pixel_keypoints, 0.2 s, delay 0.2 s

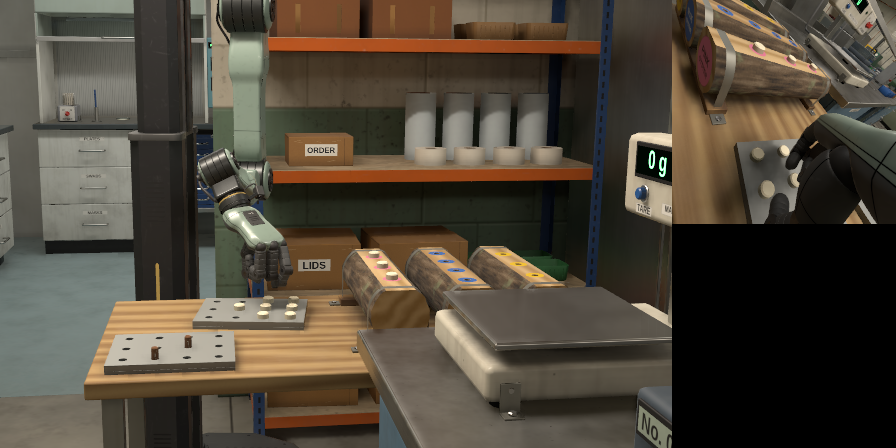R -143 127 1772, -1 98 19, 70 14 -70, 21, tips 22 28 128, 22 84 130, 8 52 89, -13 48 80. Base. Camera 1302, 1 -98 -18

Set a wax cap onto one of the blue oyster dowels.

R428511501421594502435601500t500500501i500500500m500500500r500500500 B500500500
